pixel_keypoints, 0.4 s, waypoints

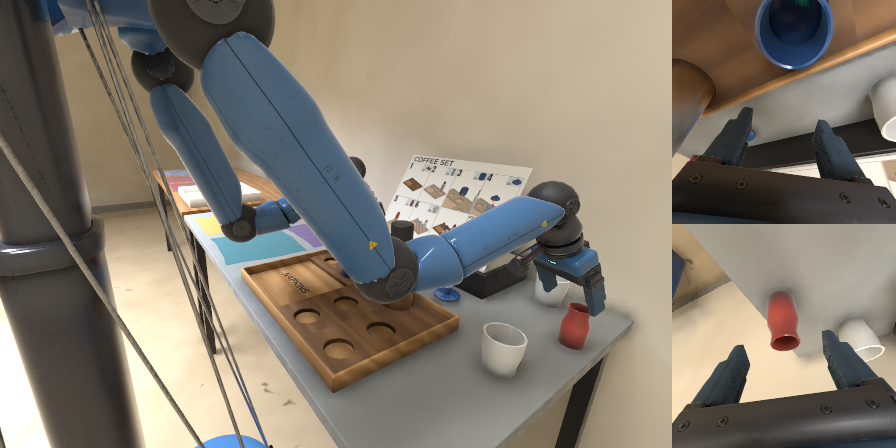R 466 141 628, 46 79 41, -31 -29 91, 82. L 123 58 906, 36 90 23, 9 -28 96, 68. Base. Camera 1233, 2 -95 -30

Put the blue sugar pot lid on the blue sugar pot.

R723536500760625500709587500 L551472512568523486561536502 B500500500
